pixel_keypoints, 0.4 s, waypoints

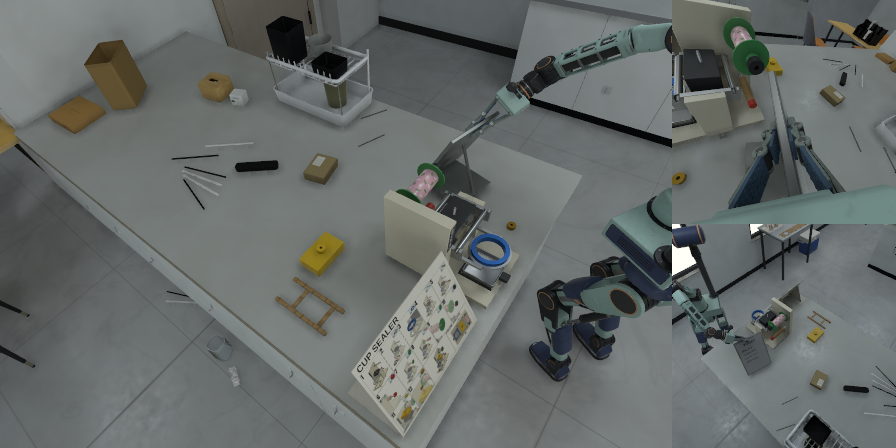R 468 -319 1392, -71 58 40, -57 -81 16, 14. Base. Camera 1243, -11 -61 -78

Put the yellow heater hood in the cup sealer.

R671332502642373501638366499 B500500500
